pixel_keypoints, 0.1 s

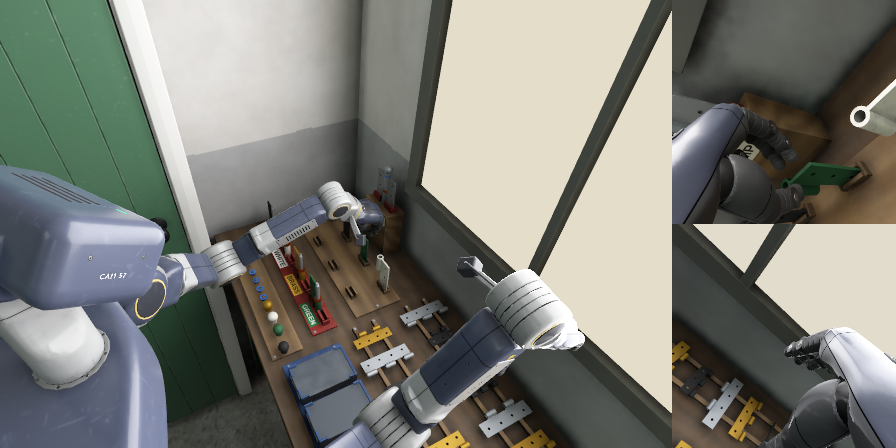R 301 202 648, 0 75 66, 83 -36 42, 96, tips 15 -12 123, 21 106 124, 4 106 125, -13 107 122, -28 104 102. L 81 25 1144, -11 49 86, -91 30 -29, 20, tips 15 -29 124, 23 -65 126, 6 -65 126, -10 -40 66, -21 -39 60. Base. Camera 1749, 0 -75 -66

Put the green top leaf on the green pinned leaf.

R711616500662713500708660500 L534488513519523511535515513t500500500i500500500m500500500r500500500l500500499
